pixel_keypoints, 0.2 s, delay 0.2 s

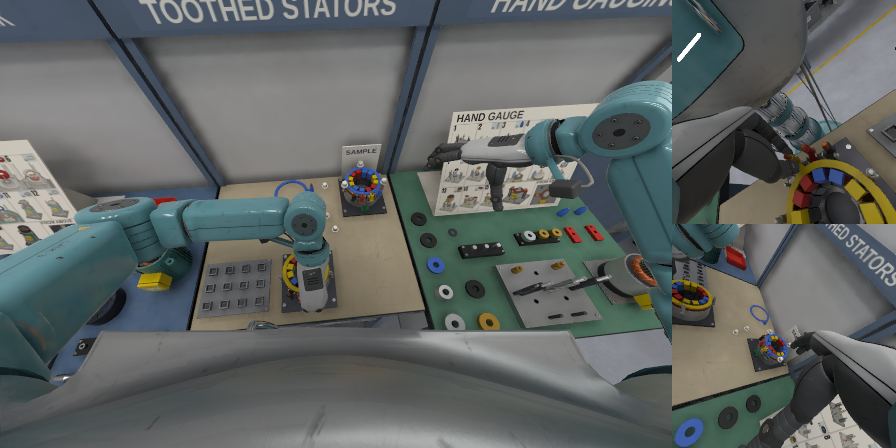R 254 -75 460, 0 51 86, -71 -60 36, 96, tips 15 -30 112, 21 123 113, 4 124 114. L -54 165 507, -5 43 90, -20 -89 41, 2, tips 15 -33 125, 16 -56 126, 6 -44 63. Base. Camera 612, 0 -51 -86

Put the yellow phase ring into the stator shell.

R657372500t500500500m500500500 L471588451474594465475614458t500506500i499493500m500500501 B500500500
